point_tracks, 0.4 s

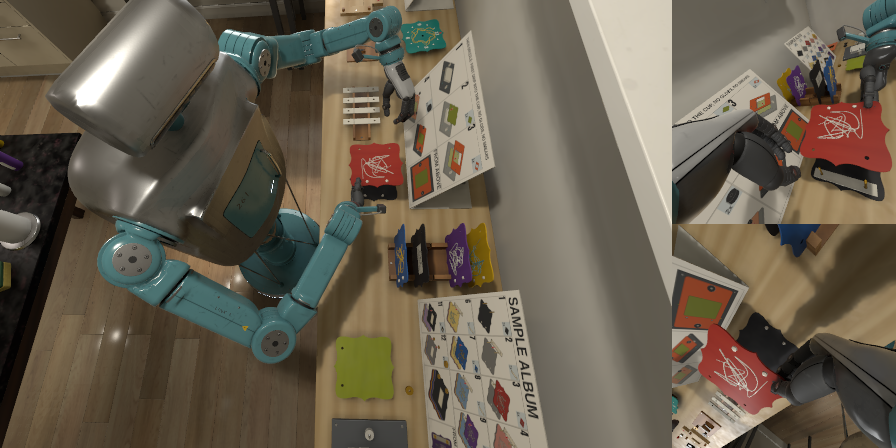R 63 -116 858, 11 -88 46, 11 47 88, 0, tips 16 41 124, 21 51 125, 4 51 125. L 162 -308 855, -10 54 84, -71 -63 32, 22, tips 15 -28 124, 21 -65 125, 4 -65 126. Base. Camera 1718, -6 -32 -95
0: (353.9, 219.2, 0.803)
1: (356.9, 180.3, 0.849)
2: (357.2, 184.4, 0.867)
3: (0.016, 0.041, 0.124)
4: (0.021, 0.051, 0.125)
5: (0.004, 0.051, 0.125)
10: (403.8, 74.6, 0.754)
11: (386.1, 111.1, 0.862)
12: (397.3, 118.6, 0.848)
13: (0.015, -0.028, 0.124)
14: (0.021, -0.065, 0.125)
15: (0.004, -0.065, 0.126)
base: (0.000, 0.000, 0.000)

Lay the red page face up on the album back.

0: (353.2, 221.4, 0.848)
1: (357.2, 184.3, 0.893)
2: (357.2, 188.1, 0.911)
3: (0.021, 0.073, 0.106)
4: (0.018, 0.028, 0.113)
5: (0.005, 0.041, 0.120)
10: (392.9, 79.3, 0.817)
11: (386.7, 108.7, 0.935)
12: (396.5, 118.8, 0.910)
13: (0.015, -0.022, 0.124)
14: (0.021, -0.071, 0.125)
15: (0.004, -0.071, 0.125)
